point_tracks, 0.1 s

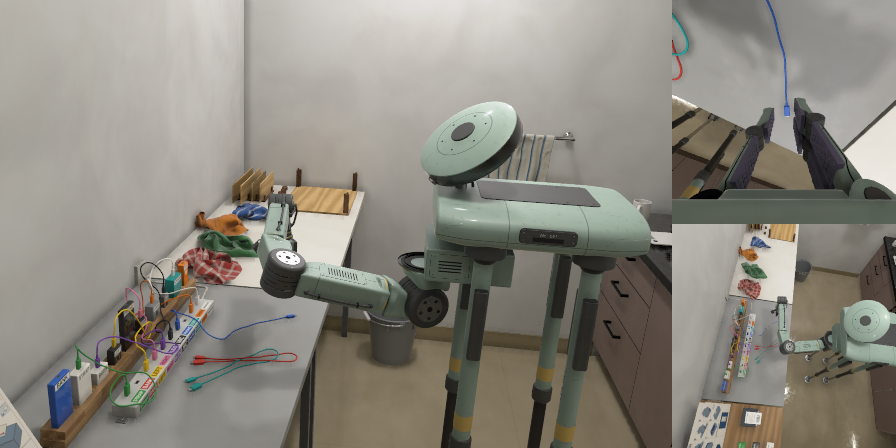R -167 180 1982, -4 95 32, -40 -30 86, 25. Base. Camera 1734, 4 -95 -31
0: (279.4, 245.6, 1.944)
1: (281.5, 286.3, 1.962)
2: (276.5, 280.6, 2.001)
base: (0.000, 0.000, 0.000)

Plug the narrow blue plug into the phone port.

0: (281.3, 248.4, 1.952)
1: (287.8, 288.0, 1.976)
2: (282.0, 282.3, 2.014)
